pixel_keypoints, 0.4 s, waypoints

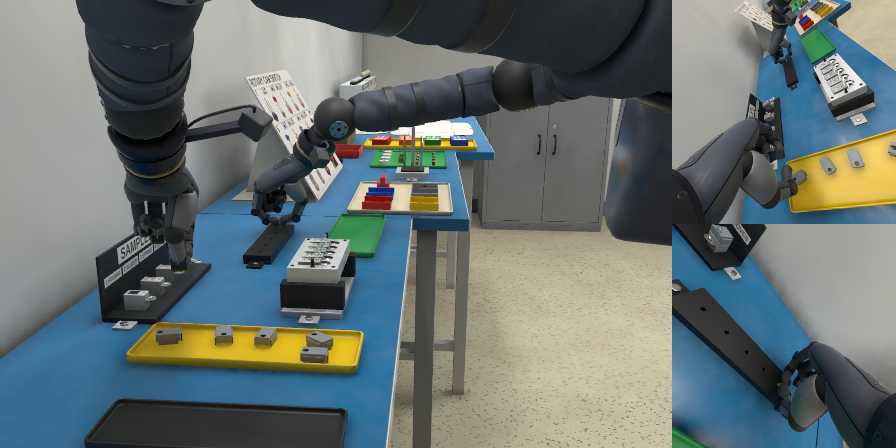R -102 3 1223, 2 88 48, -100 -1 6, 0, tips 18 37 105, 19 52 108, 6 43 71, -10 40 63, -21 39 56. L -171 49 767, 1 97 25, 13 25 -96, 10, tips 18 -29 107, 17 -65 108, 6 -44 74, -10 -41 66, -21 -39 59. Base. Camera 331, -1 -97 -26

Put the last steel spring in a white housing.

R438404499449496499435496499t500502499i500496498m500500496r500500497l500501497 L341405500347570497349556503t500500500i500500500m500499499r500500500l500500500 B500500500
